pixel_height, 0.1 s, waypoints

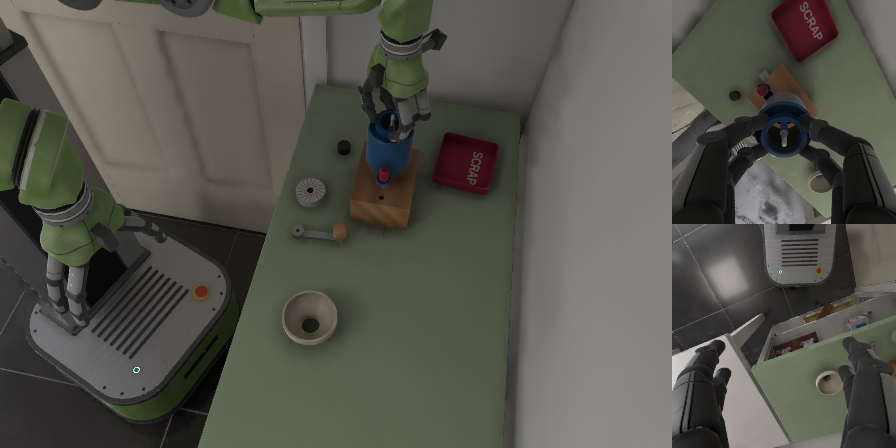R -302 682 365, 0 100 0, 53 0 85, 126, tips 18 -74 147, 18 74 147, -18 74 147, -18 -74 147. L 89 706 652, 0 100 0, 60 0 -80, 30, tips 19 23 146, 18 -24 146, -18 -25 146, -18 25 146. Base. Camera 918, 0 84 54, 100 0 0

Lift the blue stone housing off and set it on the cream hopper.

R111268236500500500500 L394097263500501500485t499474489i500537482m500538482r500463483 B501500500
